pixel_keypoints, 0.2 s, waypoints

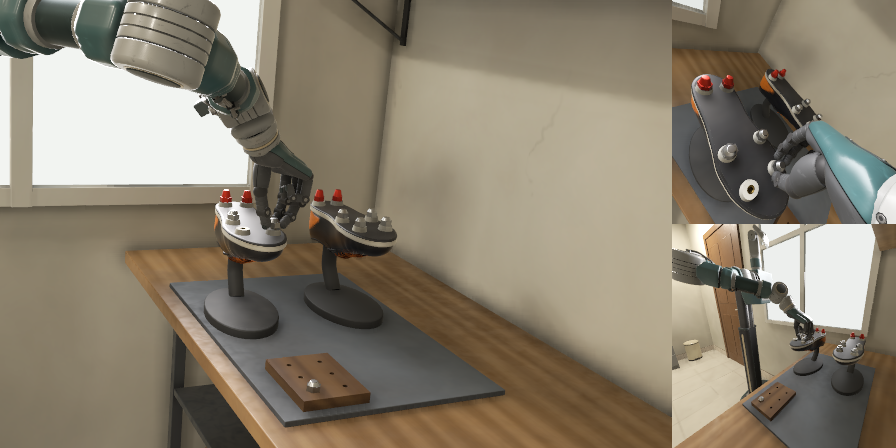R -98 -8 1326, -10 96 25, 67 -11 73, 14, tips 15 31 125, 24 60 126, 6 60 126, -10 40 66, -21 39 60. Base. Camera 533, 10 -96 -25

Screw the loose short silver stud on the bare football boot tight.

R444380500432492505442490495t501514496i499495498m500497498r500500497l500500497 B500500500
